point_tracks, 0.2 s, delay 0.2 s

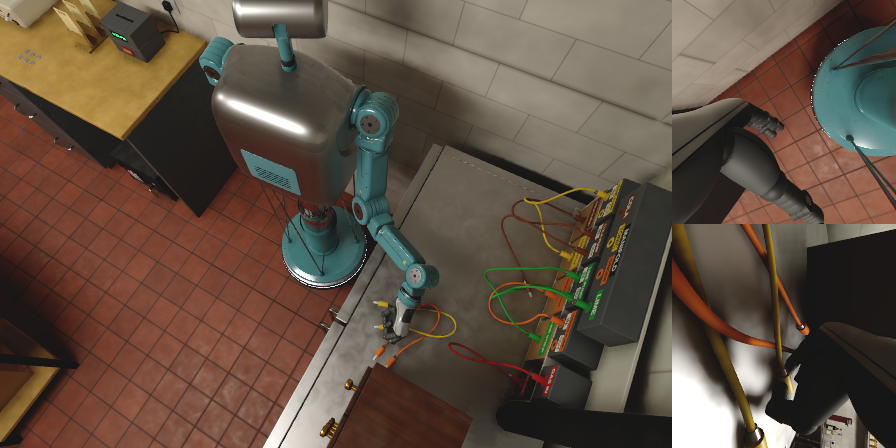R 137 306 1191, -58 34 74, 4 92 -39, 4, tips 17 33 105, 18 60 107, 7 44 73. L -253 -223 1869, -26 90 35, -17 31 -93, 96, tips 15 12 123, 21 -106 124, 4 -106 125. Base. Camera 2282, -5 -39 -92
0: (410.3, 319.7, 1.103)
1: (380.8, 322.3, 1.196)
2: (381.5, 330.4, 1.187)
3: (0.017, 0.033, 0.105)
4: (0.018, 0.060, 0.107)
5: (0.007, 0.044, 0.073)
10: (286.2, 150.3, 1.827)
11: (276.7, 177.8, 1.814)
12: (284.2, 172.7, 1.923)
13: (0.015, 0.012, 0.123)
14: (0.021, -0.106, 0.124)
15: (0.004, -0.106, 0.125)
base: (0.000, 0.000, 0.000)

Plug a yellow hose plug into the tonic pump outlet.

0: (410.8, 318.4, 1.090)
1: (381.1, 321.7, 1.183)
2: (381.7, 328.6, 1.175)
3: (0.019, 0.046, 0.099)
4: (0.021, 0.047, 0.100)
5: (0.007, 0.044, 0.069)
10: (286.2, 150.3, 1.826)
11: (276.7, 177.8, 1.814)
12: (284.2, 172.7, 1.923)
